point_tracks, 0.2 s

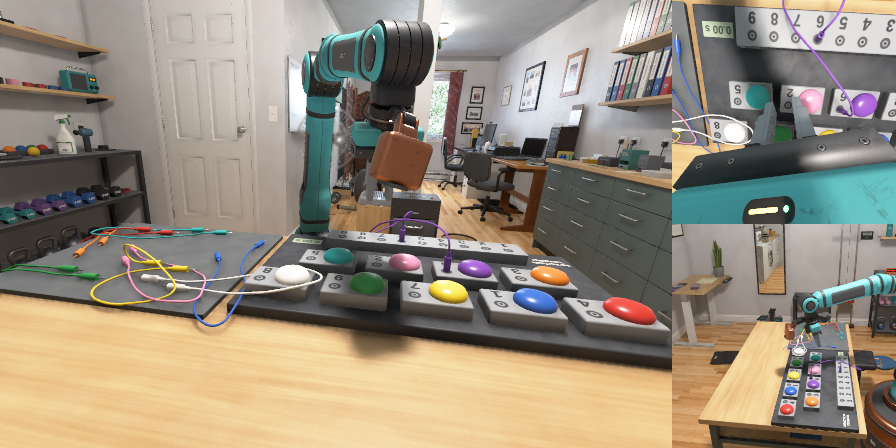R 78 -57 588, -5 85 52, 99 -2 12, 24. Base. Camera 289, 3 -96 -29
0: (387.3, 125.1, 0.525)
1: (366.3, 191.8, 0.585)
2: (389.9, 191.7, 0.591)
base: (0.000, 0.000, 0.000)

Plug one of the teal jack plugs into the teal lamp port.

0: (344.7, 125.2, 0.582)
1: (329.3, 190.1, 0.618)
2: (349.7, 188.8, 0.637)
